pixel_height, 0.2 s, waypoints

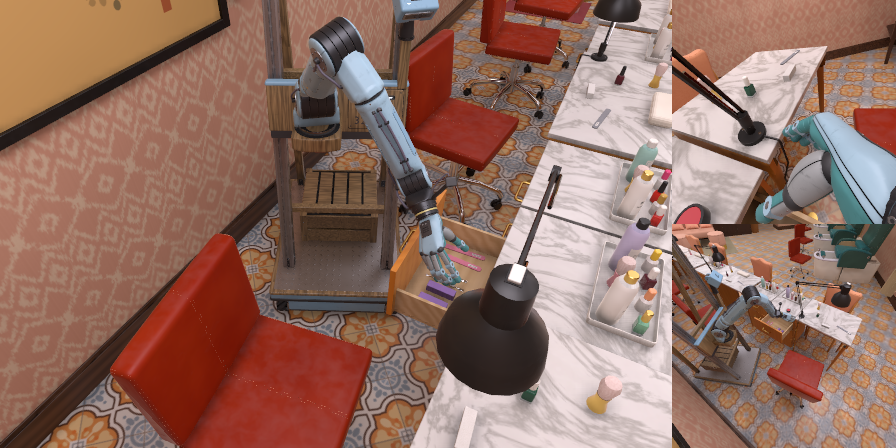R 297 895 794, 69 67 -27, -39 3 -92, 94, tips 15 -8 124, 21 101 126, 4 101 125, -13 102 122, -27 100 105. Camera 1201, -1 69 72, 100 1 0

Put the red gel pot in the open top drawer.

R487256302498484501499t500500501i500500500m500500500r500500500l500502500
